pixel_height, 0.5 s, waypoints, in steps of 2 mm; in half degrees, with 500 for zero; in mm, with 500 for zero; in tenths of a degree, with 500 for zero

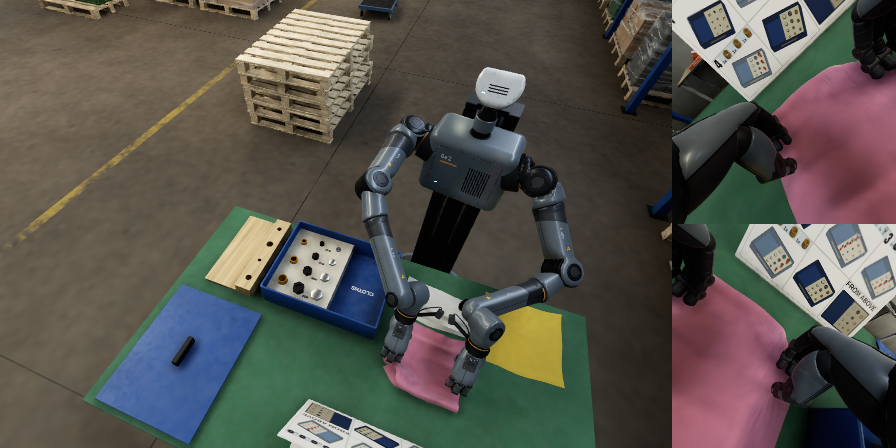R 226 1113 444, 4 99 10, -44 10 -89, 21, tips 17 28 123, 25 65 124, 6 65 125, -14 65 121. L 387 1116 366, 5 99 10, 44 -11 89, 21, tips 17 -28 123, 25 -66 125, 6 -65 124, -14 -66 121. Base. Camera 1985, 2 76 65, 100 -3 0

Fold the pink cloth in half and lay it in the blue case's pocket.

R396350434500499500500t500500500i500500500m500499500r500500500 L452376433500500500501t500500500i500500500m500500500r500500500 B500500500
